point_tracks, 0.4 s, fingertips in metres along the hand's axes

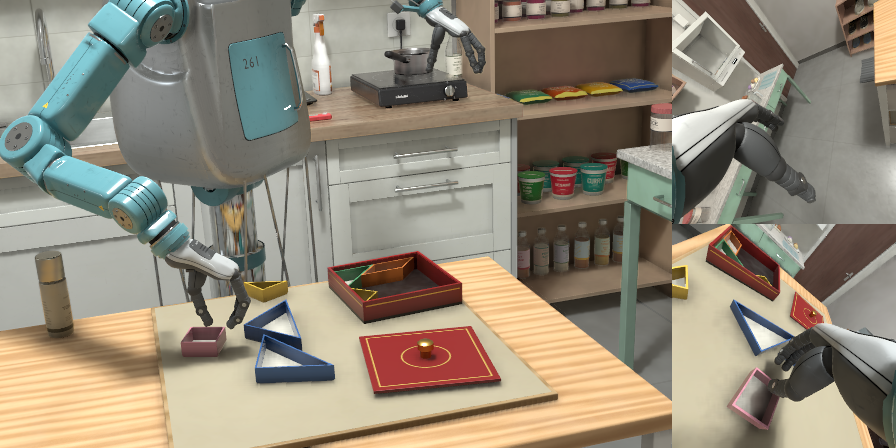R -185 150 1433, 6 95 31, 99 -2 -14, 23, tips 15 28 124, 24 66 125, 6 66 125. L 270 -360 2071, 6 95 31, -87 -10 48, 96, tips 15 12 123, 21 -106 124, 4 -106 125. Base. Camera 641, -6 -95 -31
0: (211.1, 245.9, 1.396)
1: (205.7, 317.0, 1.436)
2: (232.2, 316.9, 1.430)
3 thumb: (0.015, 0.028, 0.124)
4 index: (0.024, 0.066, 0.125)
5 middle: (0.006, 0.066, 0.125)
10: (451.2, 13.2, 2.034)
11: (429.1, 66.1, 2.099)
12: (476.2, 66.9, 2.043)
13 thumb: (0.015, 0.012, 0.123)
14 index: (0.021, -0.106, 0.124)
15 middle: (0.004, -0.106, 0.125)
base: (0.000, 0.000, 0.000)

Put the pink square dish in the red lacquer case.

0: (211.9, 251.5, 1.399)
1: (207.4, 322.2, 1.439)
2: (230.8, 322.3, 1.433)
3 thumb: (0.016, 0.031, 0.124)
4 index: (0.024, 0.063, 0.125)
5 middle: (0.006, 0.062, 0.125)
10: (451.4, 13.1, 2.034)
11: (429.2, 66.0, 2.098)
12: (476.3, 66.8, 2.043)
